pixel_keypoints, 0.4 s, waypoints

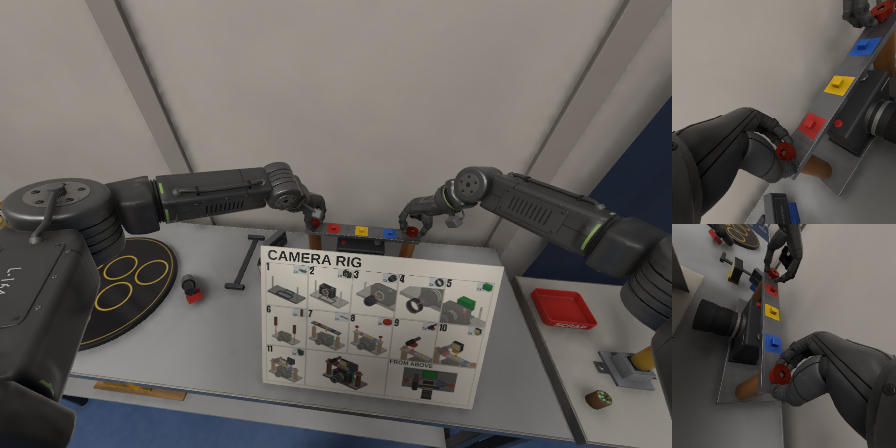R 193 19 675, 2 73 69, -79 -41 46, 20, tips 12 25 104, 20 58 105, 5 57 105, -9 34 53, -18 33 48. L -55 0 695, -1 72 69, -44 61 -65, 21, tips 13 -25 104, 20 -56 105, 5 -59 105, -8 -34 54, -18 -33 48. Base. Camera 1433, 0 -72 -70

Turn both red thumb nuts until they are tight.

R585453496576516500574505498t503516495i499492498m500491497r500500498l501500497 L474440499472499516481496485t501487496i499510498m500510496r500500497l500500497 B500500500
